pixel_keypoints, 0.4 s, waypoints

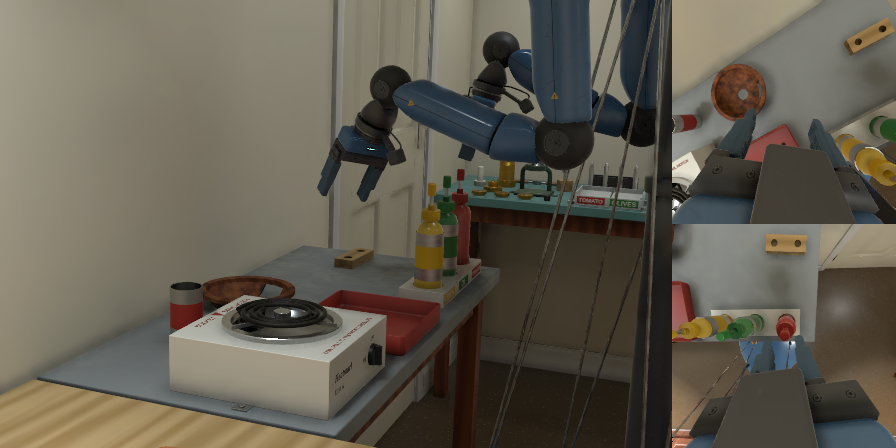R 277 -150 1978, -28 93 25, 22 -20 96, 32. L 15 -64 1764, -37 80 47, 86 11 50, 76. Base. Camera 521, 2 -98 -21

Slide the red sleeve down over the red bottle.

R647311500 L506400476487477481456478456 B500500500
